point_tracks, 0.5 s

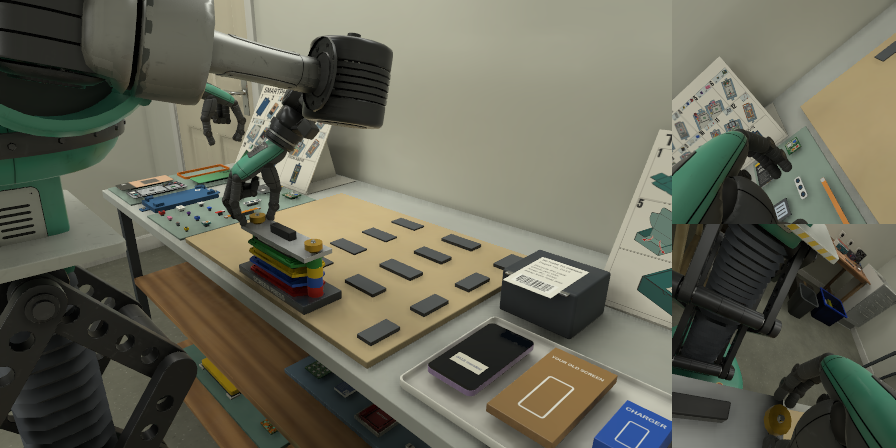R -147 -16 913, 2 92 38, -95 13 -27, 35, tips 15 22 124, 23 72 126, 6 72 125, -10 40 66, -21 39 60. L -260 -202 1158, 3 93 36, -77 25 -58, 50, tips 15 -14 124, 23 -79 125, 6 -79 125, -10 -41 66, -22 -39 60. Base. Camera 437, -3 -93 -37
0: (249.5, 150.5, 0.867)
1: (270.1, 212.3, 0.921)
2: (240.1, 216.2, 0.906)
3: (0.015, 0.022, 0.124)
4: (0.023, 0.072, 0.126)
5: (0.006, 0.072, 0.125)
6: (-0.010, 0.040, 0.066)
7: (-0.021, 0.039, 0.060)
10: (217.7, 83.4, 1.115)
11: (209.8, 138.7, 1.137)
12: (236.9, 134.3, 1.178)
13: (0.015, -0.014, 0.124)
14: (0.023, -0.079, 0.125)
15: (0.006, -0.079, 0.125)
16: (-0.010, -0.041, 0.066)
17: (-0.022, -0.039, 0.060)
base: (0.000, 0.000, 0.000)

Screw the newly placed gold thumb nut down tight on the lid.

0: (249.2, 149.9, 0.867)
1: (267.5, 210.3, 0.929)
2: (241.5, 217.6, 0.896)
10: (217.5, 83.3, 1.114)
11: (209.7, 138.7, 1.137)
12: (236.8, 134.3, 1.177)
